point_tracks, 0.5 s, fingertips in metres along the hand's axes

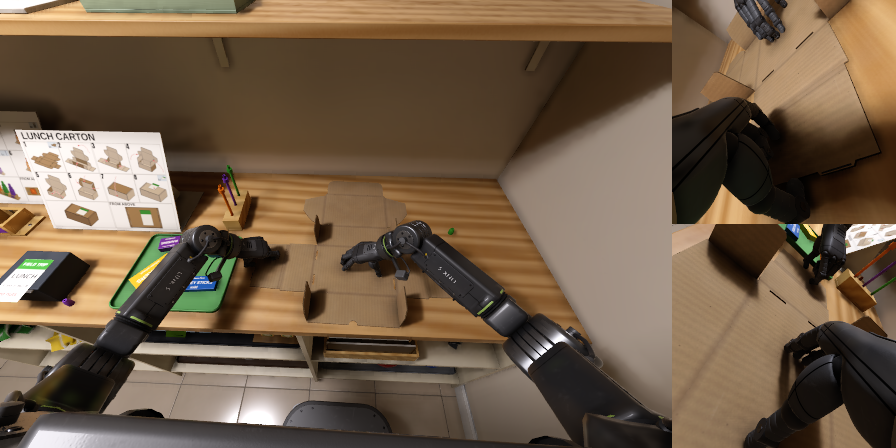R 72 132 698, -2 64 77, -97 -19 14, 81, tips 12 -11 103, 18 89 104, 3 90 104, -10 90 102, -24 88 86. L -212 113 730, 2 51 86, -96 26 -13, 30, tips 13 -10 91, 13 -68 91, 5 -37 62, -8 -33 55, -18 -33 50. Base. Head 3 50. Camera 631, 0 -64 -77
0: (365.1, 245.5, 0.605)
1: (378.2, 273.6, 0.691)
2: (343.0, 265.8, 0.705)
3 thumb: (0.012, -0.011, 0.103)
4 index: (0.018, 0.089, 0.104)
5 middle: (0.003, 0.090, 0.104)
6 ring: (-0.010, 0.090, 0.102)
7 little: (-0.024, 0.088, 0.086)
10: (250.3, 243.6, 0.627)
11: (254.8, 263.7, 0.727)
12: (271.4, 259.0, 0.733)
13 thumb: (0.013, -0.010, 0.091)
14 index: (0.013, -0.068, 0.091)
15 middle: (0.005, -0.037, 0.062)
16 ring: (-0.008, -0.033, 0.055)
17 little: (-0.018, -0.033, 0.050)
base: (0.000, 0.000, 0.000)
head: (0.053, 0.872)

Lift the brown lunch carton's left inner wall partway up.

0: (363.7, 246.6, 0.612)
1: (377.7, 274.6, 0.696)
2: (342.8, 267.3, 0.711)
3 thumb: (0.013, -0.011, 0.104)
5 middle: (0.003, 0.090, 0.106)
6 ring: (-0.011, 0.090, 0.102)
10: (249.4, 240.1, 0.619)
11: (257.0, 261.7, 0.719)
12: (273.6, 256.3, 0.723)
13 thumb: (0.012, -0.010, 0.091)
15 middle: (0.005, -0.036, 0.062)
16 ring: (-0.008, -0.033, 0.056)
